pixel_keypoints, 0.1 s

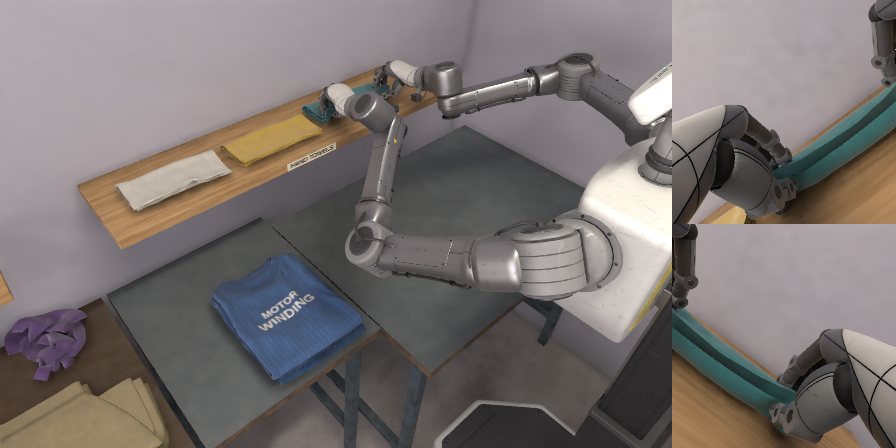R 130 -385 1523, -40 36 84, -60 -80 5, 4, tips 18 45 132, 25 64 136, 6 65 136, -11 58 132. L -7 -309 1438, -30 29 91, 44 89 -14, 3, tips 18 -46 132, 25 -66 136, 6 -66 136, -11 -59 131. Base. Camera 1139, 0 -74 -67

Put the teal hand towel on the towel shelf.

R566269498547311498544304498t501516494i498485494m500492497r500500500 L512301498500340498498334498t501485494i498513495m500507497r500500500 B500500500
